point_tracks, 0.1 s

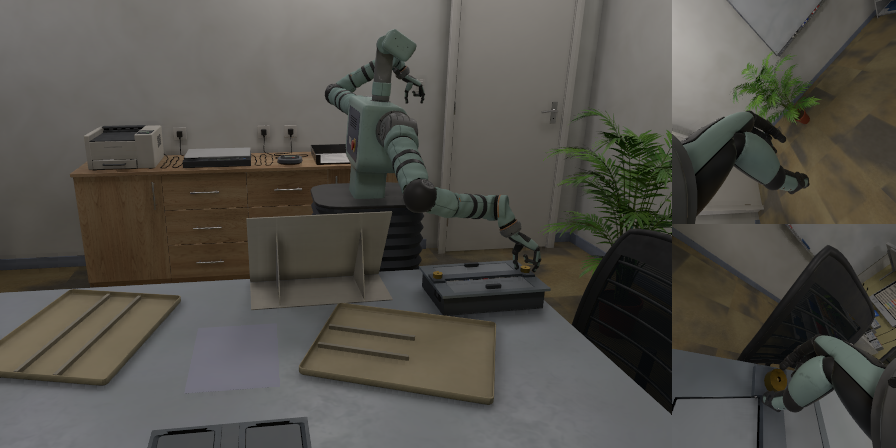R 569 130 1689, -1 95 31, 90 14 -42, 23, tips 13 15 104, 13 64 105, 6 36 62. L 338 -531 2429, 0 95 31, -99 4 -11, 34, tips 12 -7 105, 12 -72 105, 5 -37 62. Base. Camera 742, 0 -95 -31
0: (529.2, 228.3, 1.652)
1: (517.4, 265.0, 1.698)
2: (532.2, 267.5, 1.680)
3: (0.013, 0.015, 0.104)
4: (0.013, 0.064, 0.105)
5: (0.006, 0.036, 0.062)
10: (414.6, 71.3, 2.392)
11: (407.3, 100.1, 2.426)
12: (419.6, 99.9, 2.432)
13: (0.012, -0.007, 0.105)
14: (0.012, -0.072, 0.105)
15: (0.005, -0.037, 0.062)
base: (0.000, 0.000, 0.000)

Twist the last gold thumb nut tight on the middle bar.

0: (529.1, 228.5, 1.652)
1: (517.3, 266.2, 1.690)
2: (531.7, 266.6, 1.688)
3: (0.013, 0.014, 0.104)
5: (0.006, 0.037, 0.061)
10: (414.6, 71.2, 2.391)
11: (407.3, 100.1, 2.425)
12: (419.5, 99.9, 2.431)
